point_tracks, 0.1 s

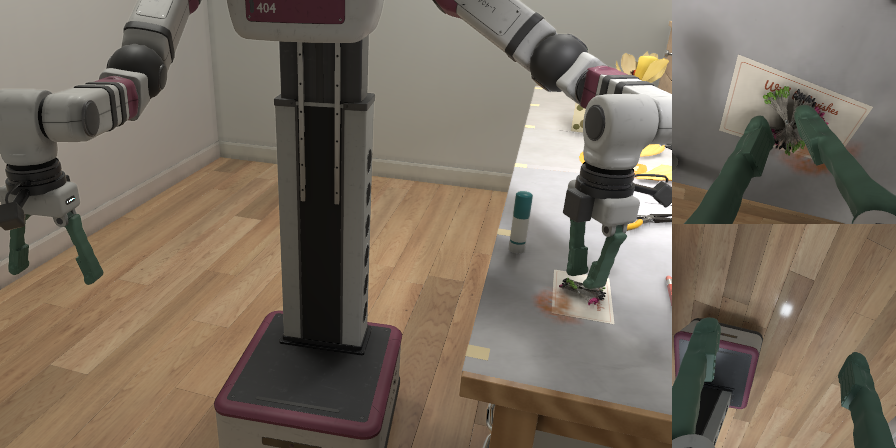R -382 60 827, 0 91 42, -97 -10 20, 100. L 343 65 832, -1 91 42, 29 40 -87, 21. Camera 438, 0 -91 -42
0: (36.5, 184.8, 0.777)
1: (93.7, 272.3, 0.815)
2: (16.0, 262.3, 0.839)
10: (602.5, 188.9, 0.782)
11: (595.6, 277.6, 0.814)
12: (576.3, 263.6, 0.850)

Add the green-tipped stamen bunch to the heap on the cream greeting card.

0: (36.5, 184.9, 0.777)
1: (93.7, 272.4, 0.815)
2: (16.0, 262.5, 0.839)
10: (603.3, 185.3, 0.779)
11: (605.5, 281.0, 0.796)
12: (569.0, 254.7, 0.863)
